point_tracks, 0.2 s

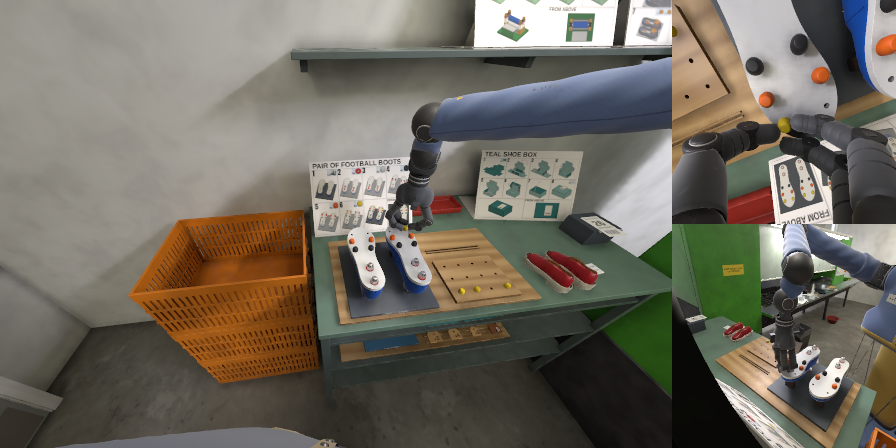R 244 13 784, 0 77 64, -94 -22 27, 5, tips 0 -16 159, 15 17 161, -15 6 158. Base. Camera 639, 0 -77 -64
0: (412.5, 197.7, 0.707)
1: (408.4, 227.4, 0.781)
2: (401.3, 225.8, 0.787)
3: (0.000, -0.016, 0.159)
4: (0.015, 0.017, 0.161)
5: (-0.015, 0.006, 0.158)
base: (0.000, 0.000, 0.000)

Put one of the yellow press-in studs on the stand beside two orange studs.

0: (412.6, 197.7, 0.707)
1: (409.1, 227.5, 0.780)
2: (400.9, 225.7, 0.787)
3: (0.000, -0.018, 0.159)
4: (0.015, 0.019, 0.161)
5: (-0.015, 0.008, 0.158)
